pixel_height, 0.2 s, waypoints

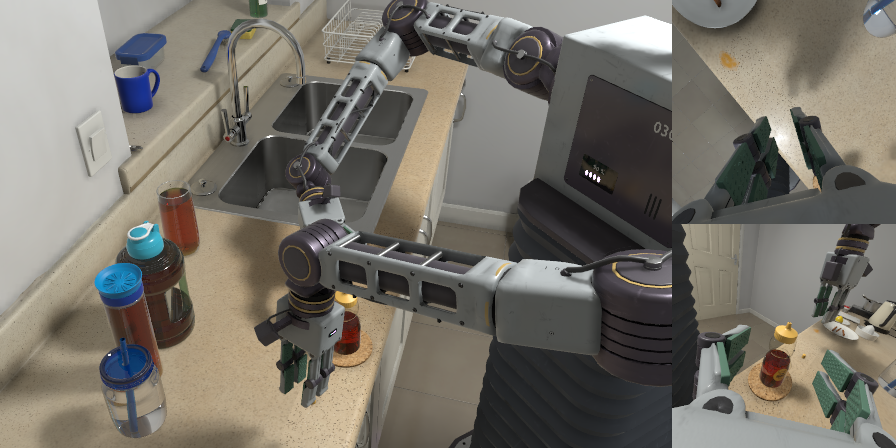R -1 760 890, 24 26 -94, -97 1 -25, 90. L -48 758 626, -9 99 -11, -80 0 60, 29. Camera 893, 0 60 80, 100 0 0

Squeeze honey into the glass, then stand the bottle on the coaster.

R334262140499500500500 L303381134
